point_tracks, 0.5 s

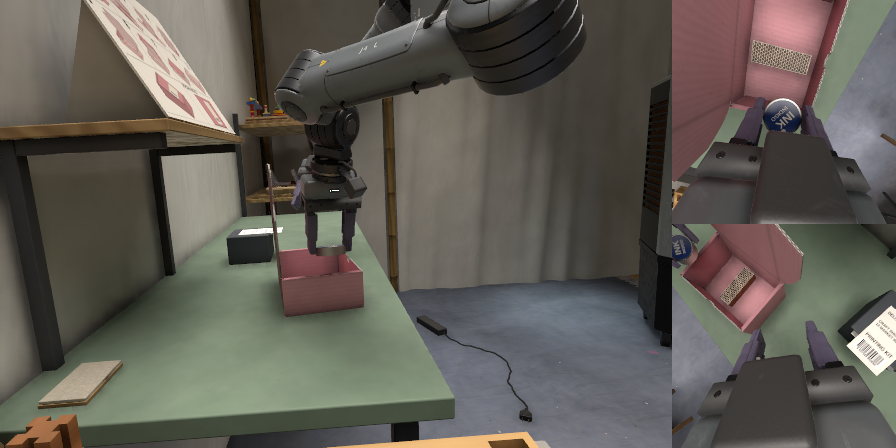R -68 -49 969, -28 87 -40, -87 -5 49, 60. L -11 35 701, -3 92 40, 97 -7 23, 53. Base. Camera 268, -6 -98 -17
0: (321.5, 163.0, 1.017)
1: (321.2, 203.2, 0.949)
2: (293.9, 202.5, 0.988)
10: (330.1, 177.4, 0.653)
11: (348.4, 241.0, 0.710)
12: (308.3, 244.4, 0.693)
base: (0.000, 0.000, 0.000)

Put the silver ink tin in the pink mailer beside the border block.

0: (321.4, 163.1, 1.017)
1: (321.1, 203.3, 0.949)
2: (293.8, 202.6, 0.988)
10: (319.6, 177.7, 0.694)
11: (341.0, 240.2, 0.736)
12: (303.4, 243.9, 0.723)
